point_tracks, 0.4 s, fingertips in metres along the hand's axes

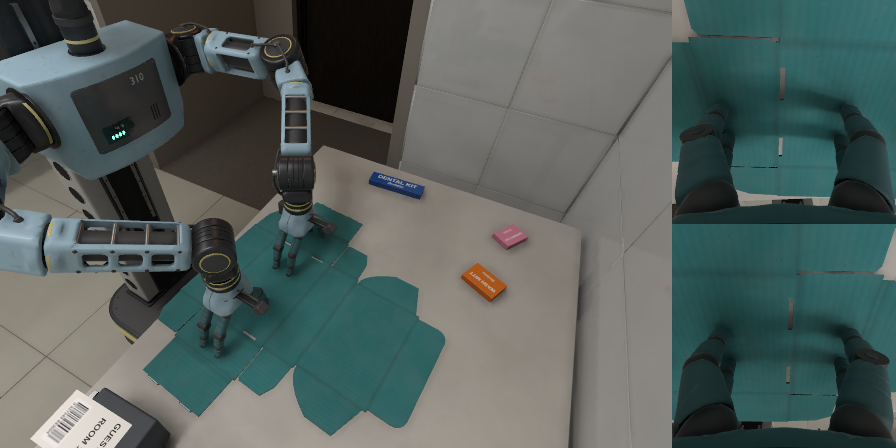R -197 188 739, -4 69 72, -52 60 -60, 112, tips 19 -66 131, 19 67 131, -19 67 131, -19 -66 131. L -82 56 871, -3 69 72, -52 60 -60, 112, tips 19 67 131, 19 -66 131, -19 -66 131, -19 67 131. Base. Camera 684, 4 -69 -72
0: (224.1, 283.2, 0.652)
1: (256.6, 294.4, 0.778)
2: (210.6, 345.1, 0.699)
3 thumb: (0.019, -0.066, 0.131)
4 index: (0.019, 0.067, 0.131)
5 middle: (-0.019, 0.067, 0.131)
6 ring: (-0.019, -0.066, 0.131)
10: (297.5, 209.9, 0.785)
11: (282.2, 266.1, 0.831)
12: (315.3, 229.7, 0.911)
13 thumb: (0.019, 0.067, 0.131)
14 index: (0.019, -0.066, 0.131)
15 middle: (-0.019, -0.066, 0.131)
16 ring: (-0.019, 0.067, 0.131)
base: (0.000, 0.000, 0.000)

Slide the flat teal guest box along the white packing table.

0: (234.9, 265.8, 0.684)
1: (264.0, 278.8, 0.810)
2: (222.0, 326.4, 0.730)
4 index: (0.019, 0.066, 0.131)
5 middle: (-0.019, 0.066, 0.131)
10: (302.0, 196.8, 0.817)
11: (287.4, 251.8, 0.864)
12: (317.8, 217.3, 0.944)
13 thumb: (0.019, 0.066, 0.131)
16 ring: (-0.019, 0.065, 0.131)
